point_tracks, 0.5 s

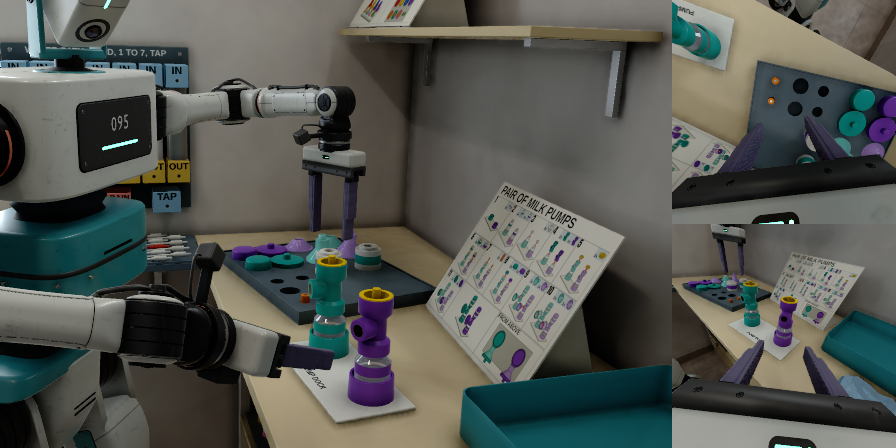R -49 159 904, 49 23 84, 83 17 -53, 73. L -10 11 1466, -4 97 24, -76 -19 63, 76. Base. Camera 529, 3 -97 -25
0: (238.3, 341.2, 0.804)
1: (267.2, 340.1, 0.929)
2: (326.5, 359.4, 0.880)
10: (332.3, 170.6, 1.436)
11: (312.8, 224.2, 1.496)
12: (348.1, 233.2, 1.436)
base: (0.000, 0.000, 0.000)

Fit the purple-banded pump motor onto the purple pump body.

0: (238.4, 341.3, 0.804)
1: (267.2, 340.2, 0.929)
2: (326.5, 359.6, 0.880)
10: (330.6, 177.9, 1.544)
11: (309.3, 228.8, 1.593)
12: (348.9, 234.7, 1.555)
